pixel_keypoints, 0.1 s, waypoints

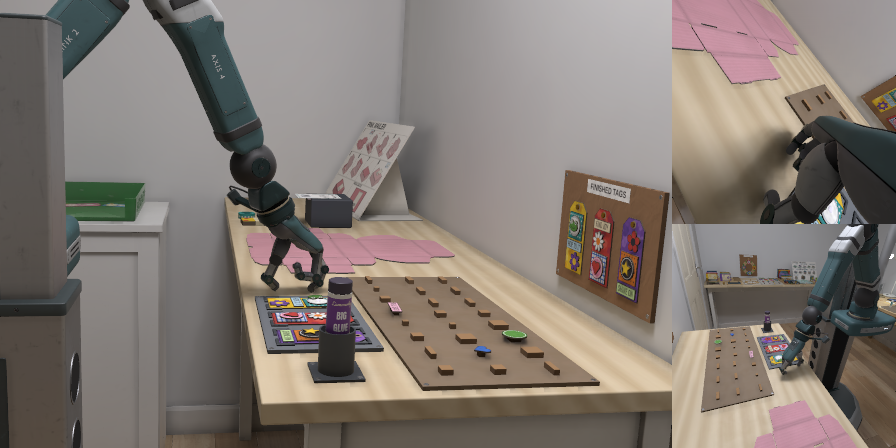R -75 115 1317, -16 98 10, 87 9 48, 36, tips 15 12 112, 15 82 113, 6 44 74. Base. Camera 343, 4 -98 -17

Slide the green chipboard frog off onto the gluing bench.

R467494499440593498472596500t499501500i500501500m500500500 B499500500
